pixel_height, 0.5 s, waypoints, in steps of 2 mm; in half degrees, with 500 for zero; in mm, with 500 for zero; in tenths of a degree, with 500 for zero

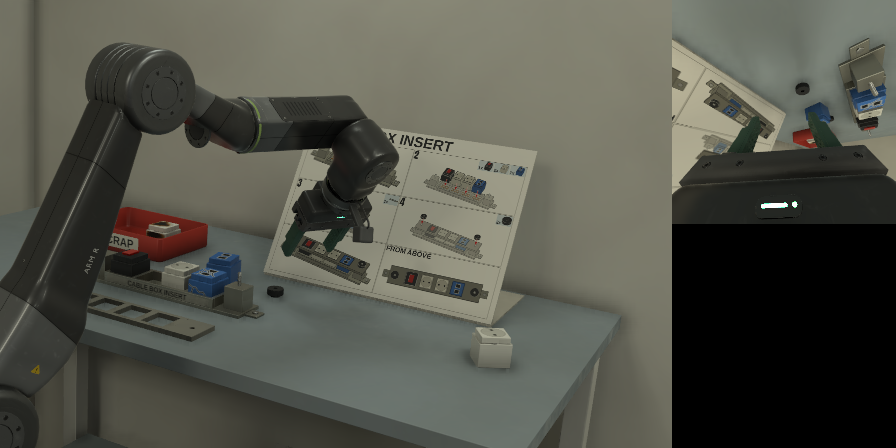R -12 408 1463, -33 78 52, -84 1 -55, 69. Base. Camera 1352, 2 24 97, 100 -8 0

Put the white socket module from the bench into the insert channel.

R406273472501531500503 B500500500
